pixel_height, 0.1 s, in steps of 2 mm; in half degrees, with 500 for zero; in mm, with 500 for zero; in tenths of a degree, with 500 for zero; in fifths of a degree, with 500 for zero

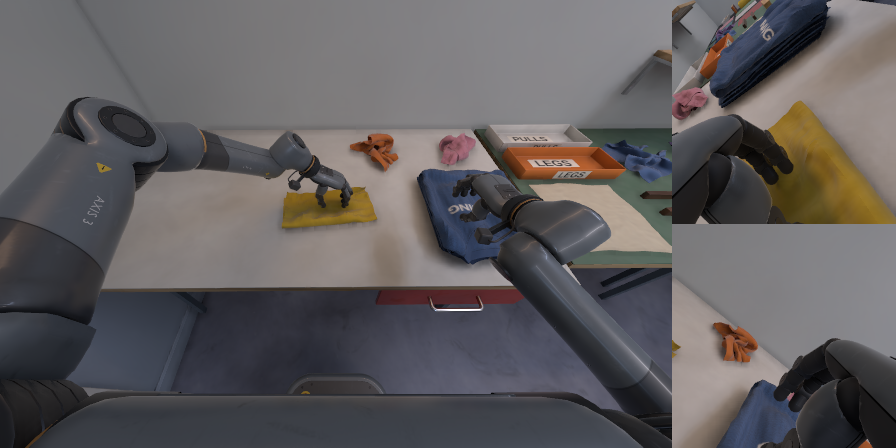R 299 393 370, -2 90 43, -4 -43 90, 40, tips 17 18 124, 26 75 125, 6 75 124, -15 75 121. L -8 529 503, 2 100 0, -99 2 -13, 48, tips 16 -15 124, 26 -79 125, 6 -80 125, -15 -79 121. Base. Head 0 52. Camera 1359, 0 78 62, 100 0 0

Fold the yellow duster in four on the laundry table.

R462203483500500500499t500500500i500500500m500499500r500500500 L333197426500500500498t500498500i500501500m500501500r500501500 B500500500 E501500
